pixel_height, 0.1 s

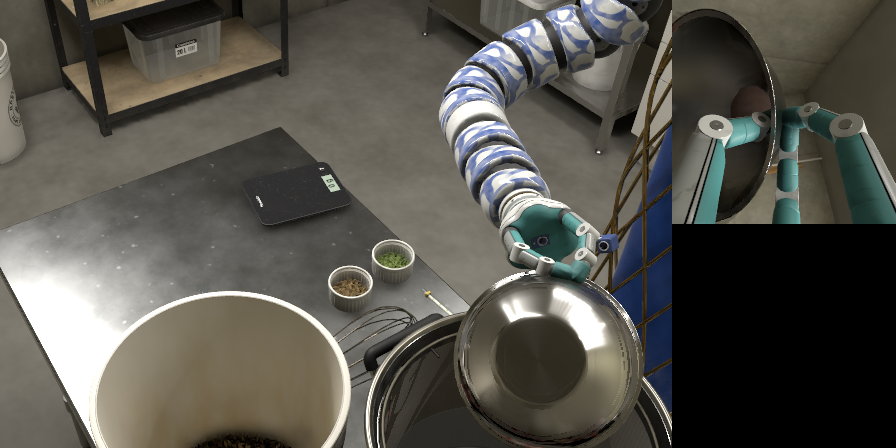R 254 601 582, 4 -31 -95, -34 -90 28, 0, tips 0 -10 143, 9 0 142, 1 4 138. Camera 1233, 2 67 74, 100 -3 0

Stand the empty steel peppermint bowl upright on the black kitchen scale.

R547257634499502488516t500521487i474490480m515486486
